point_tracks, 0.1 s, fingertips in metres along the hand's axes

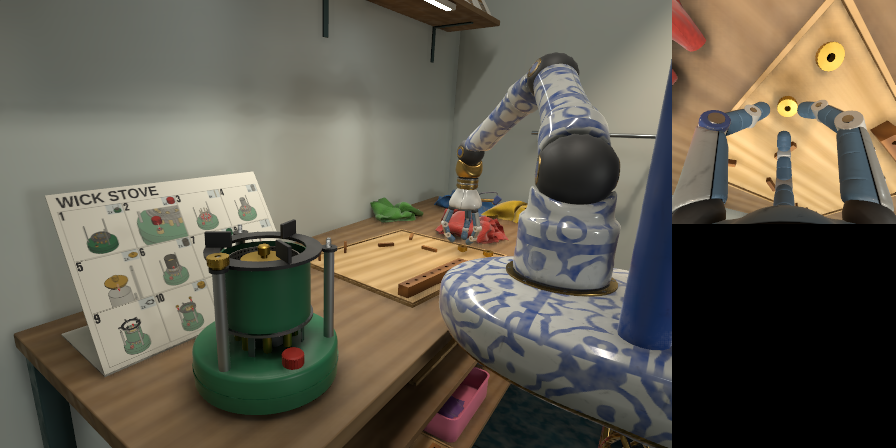R 373 40 1229, -2 97 26, -52 21 -83, 38, tips 0 -27 146, 23 13 146, -23 14 146. Base. Camera 394, 1 -97 -25
0: (464.9, 196.9, 1.198)
1: (463.4, 234.4, 1.253)
2: (458.1, 239.0, 1.206)
3 thumb: (0.000, -0.027, 0.146)
4 index: (0.023, 0.013, 0.146)
5 middle: (-0.023, 0.014, 0.146)
base: (0.000, 0.000, 0.000)

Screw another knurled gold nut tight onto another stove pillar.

0: (465.0, 199.4, 1.199)
1: (463.2, 236.9, 1.253)
2: (458.5, 241.4, 1.207)
3 thumb: (0.000, -0.024, 0.146)
4 index: (0.021, 0.012, 0.146)
5 middle: (-0.020, 0.012, 0.146)
